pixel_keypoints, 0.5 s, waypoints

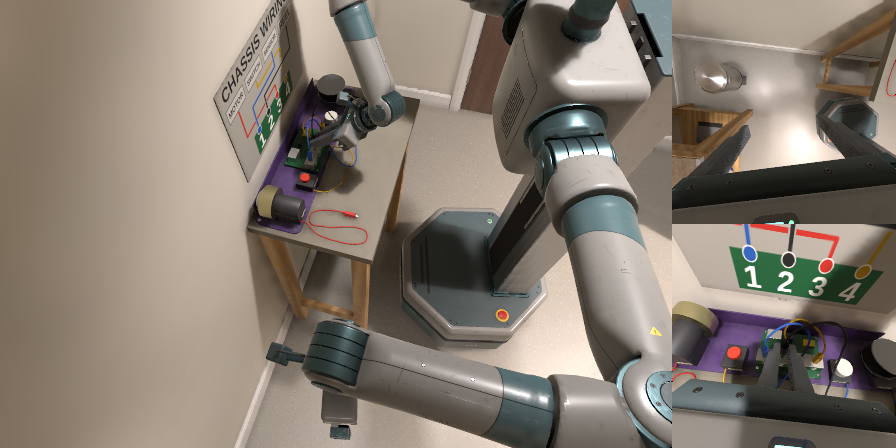R -53 -233 1199, -66 14 73, 31 -84 44, 14. L 16 278 735, 5 48 88, 5 -88 47, 128. Base. Camera 1874, -5 -48 -88

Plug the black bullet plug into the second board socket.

R510356505479379506482371501 L505724500510676500506814500 B500500500
